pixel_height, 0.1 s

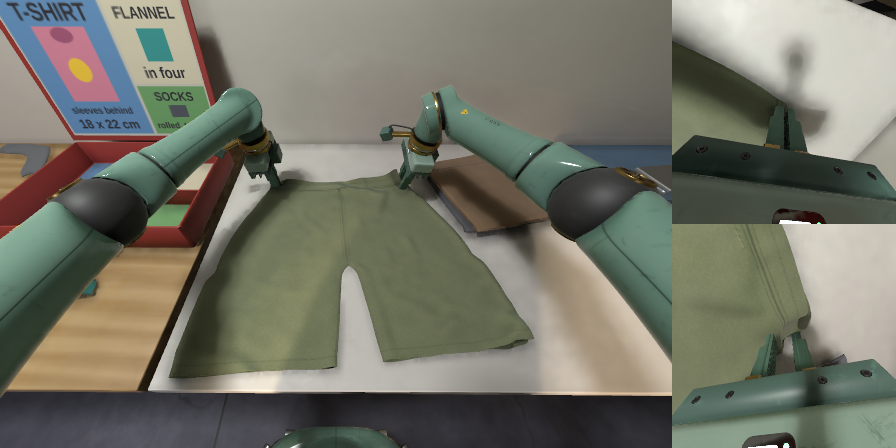R 181 418 505, -10 98 18, 0 -18 98, 22. L -167 420 507, 11 98 17, 2 -17 98, 3. Base. Head 0 50. Camera 448, 0 76 64, 100 0 0

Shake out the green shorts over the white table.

R402180030500500500500 L274180029500500500502 B500500500
